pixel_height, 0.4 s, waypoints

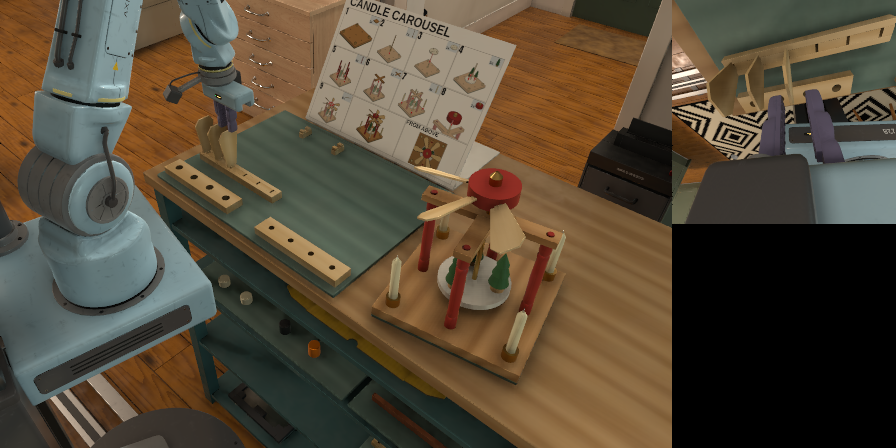R -214 579 981, 2 100 -2, 74 -2 -68, 19. Base. Camera 710, 1 65 76, 100 -1 0

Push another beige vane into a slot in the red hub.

R227141085
